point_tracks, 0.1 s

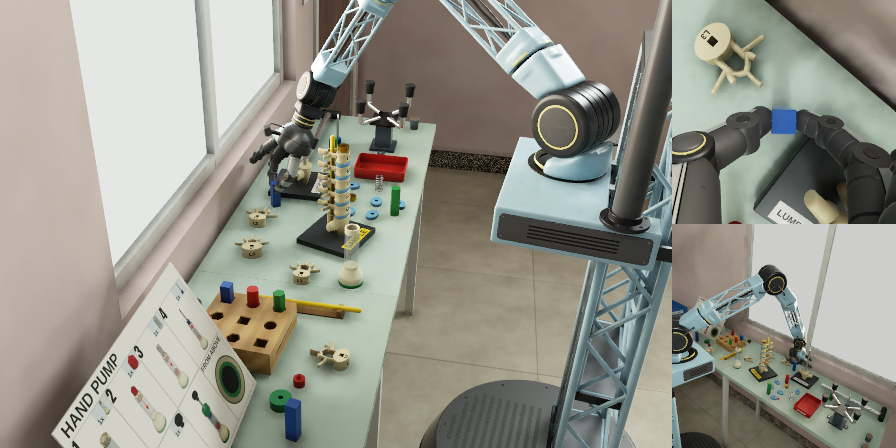R -162 -113 2038, -41 84 35, -40 -51 76, 15, tips 0 -21 175, 30 116 165, 0 18 177, -30 116 164. Camera 1815, 2 -86 -51
0: (292.3, 142.4, 1.996)
1: (277.6, 184.4, 2.025)
2: (273.1, 178.3, 2.052)
3: (0.000, -0.021, 0.175)
4: (0.030, 0.116, 0.165)
5: (0.000, 0.018, 0.177)
6: (-0.030, 0.116, 0.164)

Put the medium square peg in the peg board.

0: (292.3, 142.3, 1.996)
1: (276.6, 183.0, 2.030)
2: (274.0, 179.4, 2.046)
3: (0.000, -0.001, 0.166)
4: (0.030, 0.108, 0.170)
5: (0.000, -0.013, 0.162)
6: (-0.030, 0.108, 0.169)
